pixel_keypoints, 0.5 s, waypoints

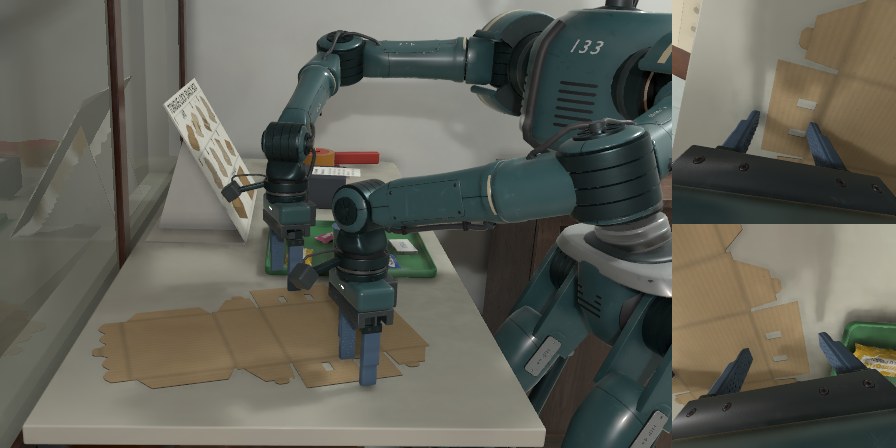R -81 77 1201, -3 97 26, -33 -25 91, 93. L 27 179 975, -3 96 28, -33 -27 90, 66. Base. Camera 471, 4 -95 -29

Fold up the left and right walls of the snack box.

R449485507459612507440577507 L524575501509684502533729498
